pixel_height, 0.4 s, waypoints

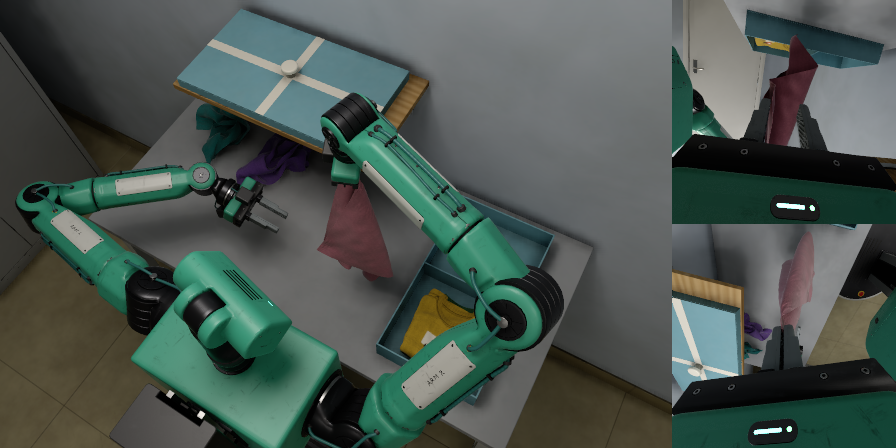R -49 923 643, -7 98 21, -17 19 -97, 2. L -237 1230 730, 85 30 -43, 45 0 89, 34. Base. Camera 1452, -7 86 50, 100 8 0

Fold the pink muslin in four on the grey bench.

R348173530502521504498 L280222219499499498500 B500500500
